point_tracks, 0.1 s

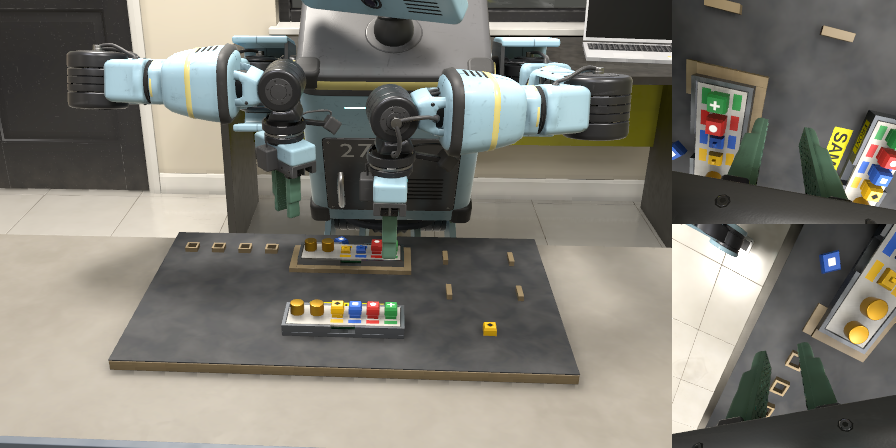R -82 -30 1363, 1 90 44, 60 34 -72, 26. L 81 32 1239, 1 90 43, -8 43 -90, 30. Base. Camera 644, -1 -90 -43
0: (283.3, 137.6, 1.311)
1: (278.5, 200.9, 1.380)
2: (293.9, 209.9, 1.347)
10: (389.8, 170.4, 1.187)
11: (388.1, 251.3, 1.216)
12: (388.7, 236.4, 1.262)
base: (0.000, 0.000, 0.000)

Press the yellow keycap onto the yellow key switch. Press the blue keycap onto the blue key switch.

0: (319.5, 140.9, 1.309)
1: (312.9, 204.1, 1.378)
2: (329.1, 213.3, 1.344)
10: (421.2, 181.5, 1.146)
11: (418.7, 265.1, 1.175)
12: (418.3, 249.0, 1.221)
